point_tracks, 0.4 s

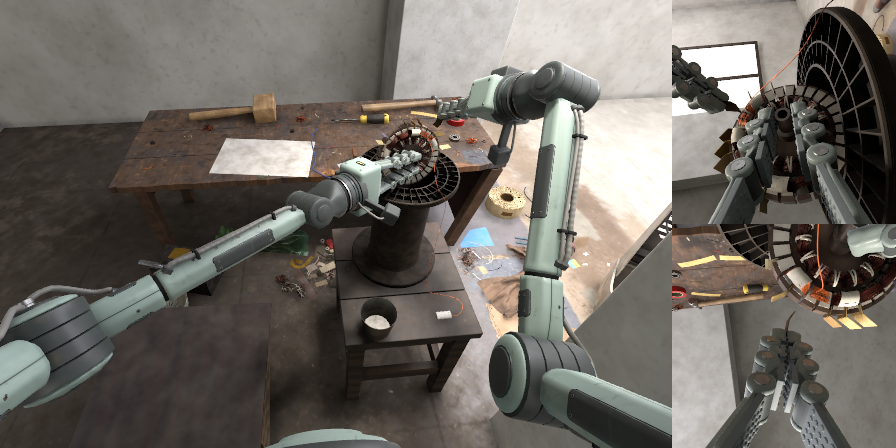R 208 -208 674, -29 -17 94, -93 -17 -32, 0. L 140 -114 690, 74 -37 56, -1 83 56, 15. Camera 1091, 0 -70 -71
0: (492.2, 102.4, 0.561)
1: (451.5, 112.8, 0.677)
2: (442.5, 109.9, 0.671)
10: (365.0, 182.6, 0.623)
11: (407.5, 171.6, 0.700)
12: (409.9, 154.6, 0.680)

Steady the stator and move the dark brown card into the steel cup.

0: (501.7, 96.1, 0.532)
1: (455.7, 105.8, 0.647)
2: (446.5, 103.3, 0.640)
10: (365.0, 182.8, 0.623)
11: (408.0, 168.0, 0.696)
12: (409.3, 158.3, 0.685)
